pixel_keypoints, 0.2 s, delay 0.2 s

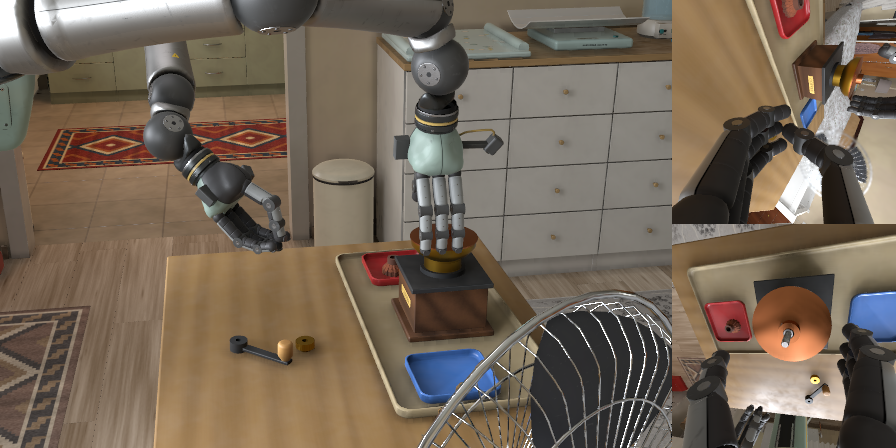R 137 -11 1323, -1 86 52, 15 51 -85, 126, tips 0 -75 145, 23 73 147, 0 73 146, -23 73 146. L -94 21 1401, 73 68 -7, 55 -64 -53, 0, tips 0 7 142, 23 -2 146, 0 -9 149, -23 -2 146. Base. Camera 663, -1 -93 -38

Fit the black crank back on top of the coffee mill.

R541375487536452487542526487t500504500i500496500m500496500r500496500 L384440500443512500436524500t500472481i500515492m500521490r500515492 B500500500
